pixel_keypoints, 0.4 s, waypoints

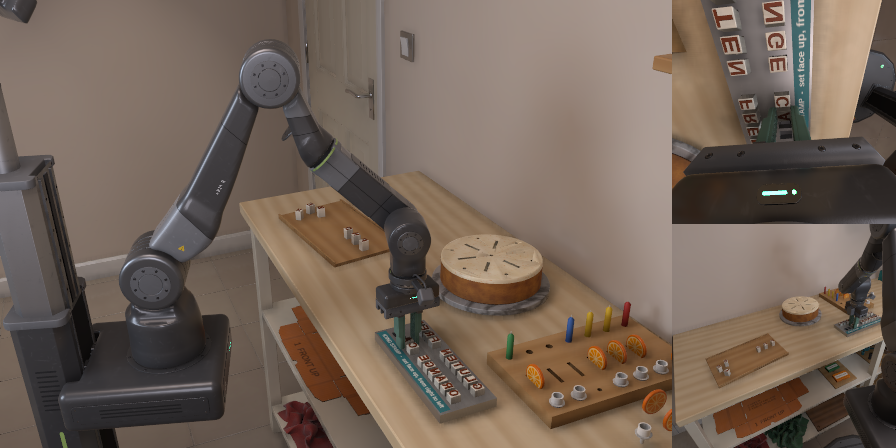R 138 222 1335, 5 91 42, -93 19 -31, 19. Base. Camera 802, -4 -91 -42

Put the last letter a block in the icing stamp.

R570591500583666501558676498
